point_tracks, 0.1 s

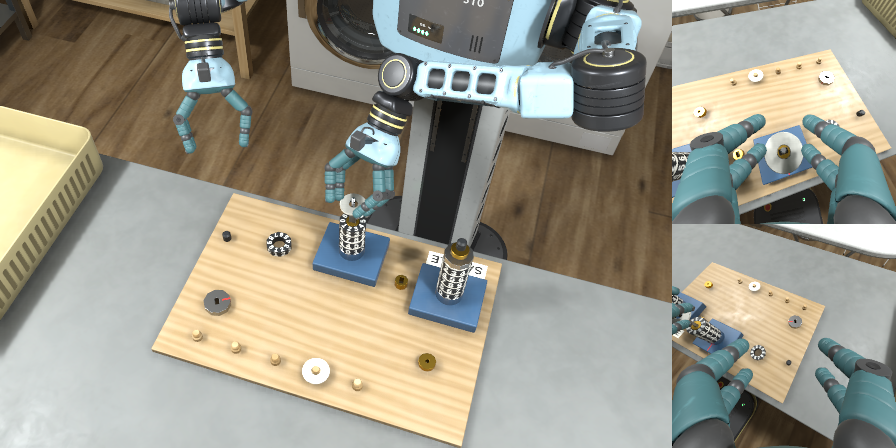R -197 -137 1169, 10 97 23, -99 12 -9, 71, tips 19 -44 131, 19 44 131, -19 44 131, -19 -44 131. L 23 -36 1169, -39 87 30, -81 -48 34, 38, tips 19 27 131, 19 -27 131, -19 -28 131, -19 28 131. Camera 1111, 0 -59 -81
0: (205.9, 66.0, 1.142)
1: (243.6, 136.9, 1.173)
2: (188.2, 143.0, 1.165)
3: (0.019, -0.044, 0.131)
4: (0.019, 0.044, 0.131)
5: (-0.019, 0.044, 0.131)
6: (-0.019, -0.044, 0.131)
10: (378.5, 135.1, 1.134)
11: (334.7, 192.9, 1.179)
12: (363.1, 209.2, 1.159)
13: (0.019, 0.027, 0.131)
14: (0.019, -0.027, 0.131)
15: (-0.019, -0.028, 0.131)
16: (-0.019, 0.028, 0.131)

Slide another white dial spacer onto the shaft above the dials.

0: (205.9, 66.0, 1.142)
1: (243.7, 136.9, 1.173)
2: (188.1, 143.0, 1.165)
6: (-0.019, -0.044, 0.130)
10: (378.2, 136.4, 1.135)
11: (334.4, 194.1, 1.181)
12: (362.9, 210.5, 1.161)
15: (-0.019, -0.020, 0.130)
16: (-0.019, 0.020, 0.130)
